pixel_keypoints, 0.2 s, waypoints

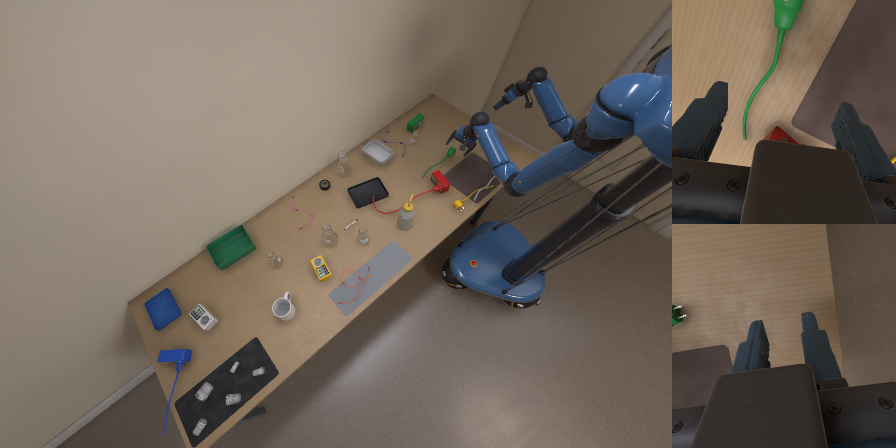R 845 -616 1453, -19 16 97, 77 -59 25, 31. L 618 -390 1428, -2 26 97, 79 60 -14, 94. Base. Camera 1257, -9 -48 -87

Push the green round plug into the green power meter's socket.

R679301501658325501664318501 L616366569623392553604379568 B500499501
